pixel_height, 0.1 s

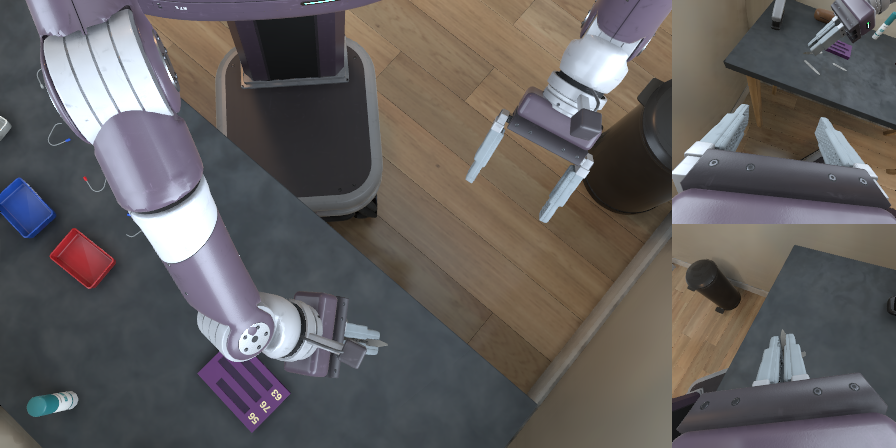R 35 809 7, 63 77 -8, -13 0 -99, 9. L 220 749 196, -39 63 -67, -87 -1 50, 94. Camera 882, 0 98 20, 100 0 0

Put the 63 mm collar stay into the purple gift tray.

R332349077500518501500 L510190133500500500500
